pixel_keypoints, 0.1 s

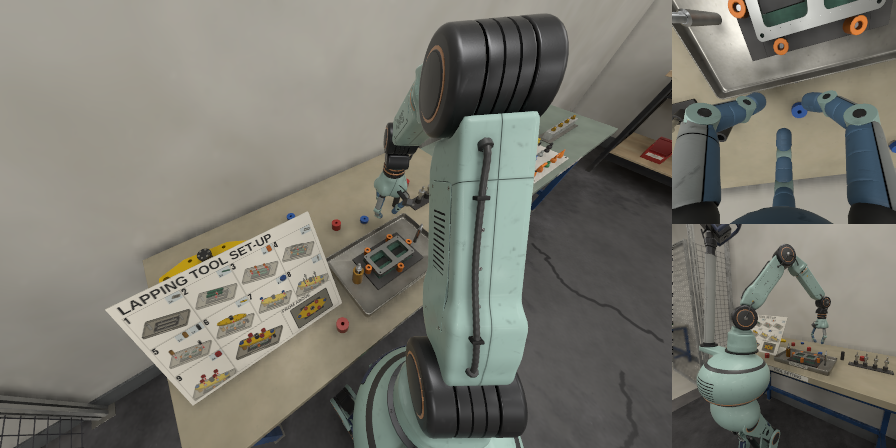R 159 -48 781, 0 63 77, -99 -12 11, 42, tips 0 -29 147, 25 14 147, -25 14 147. Base. Camera 694, 0 -64 -77

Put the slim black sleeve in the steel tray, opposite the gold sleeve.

R559421536563464532542462531t500500500i500500500m500500500 B500500500
